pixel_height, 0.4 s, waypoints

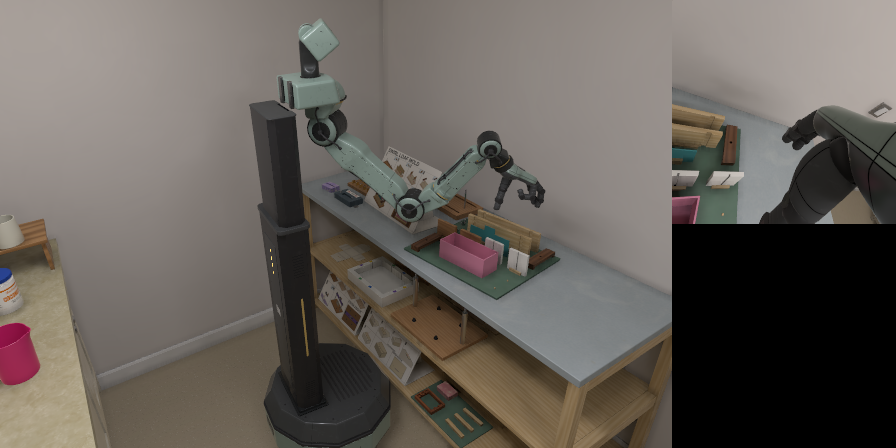R 580 756 1524, 1 100 0, 99 -1 11, 115, tips 20 -12 148, 31 124 149, 8 125 150, -14 49 80. Base. Camera 1080, -2 47 88, 100 5 0

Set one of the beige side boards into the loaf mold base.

R520201296492486493470t500518502i500483501m500485500r500500501 B500500499
